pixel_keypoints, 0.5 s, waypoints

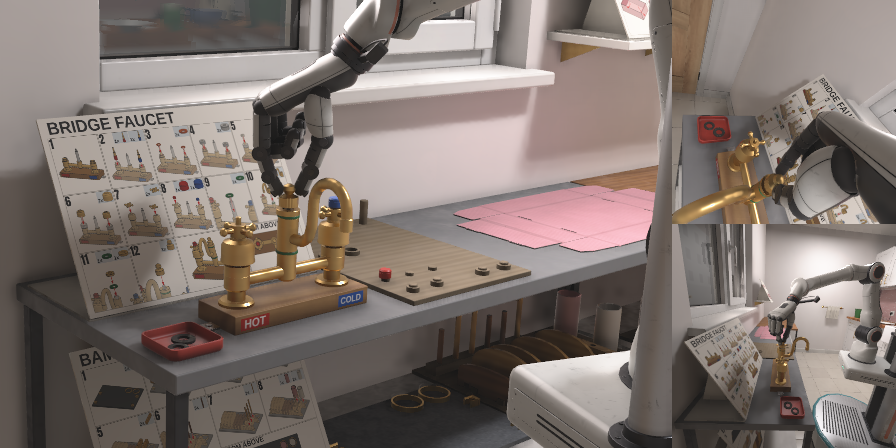R -68 -59 1614, -5 97 25, -100 -7 5, 3, tips 16 49 176, 24 83 178, 9 64 101, -14 59 90, -31 58 81. Base. Camera 559, 4 -96 -26

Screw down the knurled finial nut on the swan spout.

R455313500463438500442436500t501495500i501505500m500500500r500500500l501500500 B500500500
